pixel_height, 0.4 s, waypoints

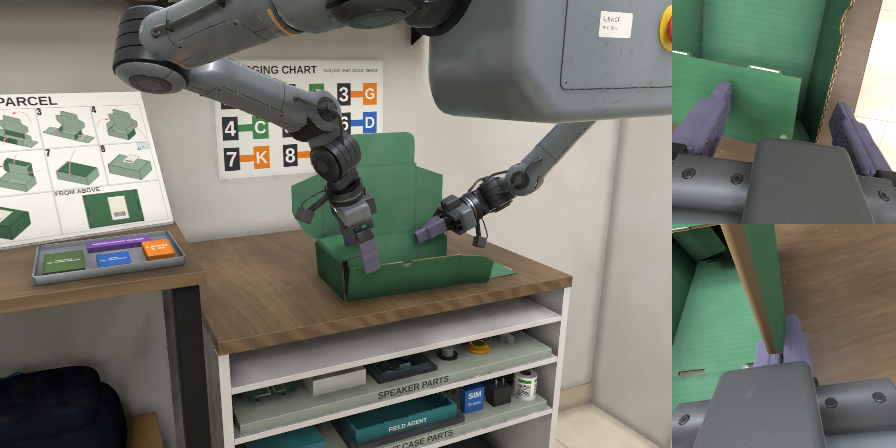R 185 348 1235, -88 38 -28, -33 -7 94, 6. L 44 322 1031, 22 92 31, 33 23 -92, 94. Base. Camera 414, 0 25 97, 100 1 0

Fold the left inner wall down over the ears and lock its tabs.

R418234066501500500494 L358253086509500503474
